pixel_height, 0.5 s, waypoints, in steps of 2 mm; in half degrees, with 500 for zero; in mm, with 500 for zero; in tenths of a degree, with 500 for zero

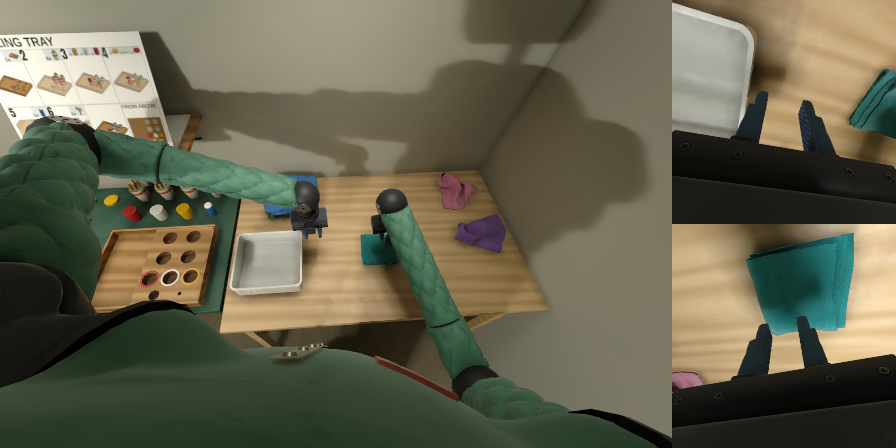R 184 795 471, 12 99 8, -99 13 -10, 30. L -78 770 461, 5 100 1, 99 -5 11, 36. Base. Camera 1678, 0 84 55, 100 0 0

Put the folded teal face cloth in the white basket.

R427229449503497514500 L347234447498501513500 B500500500
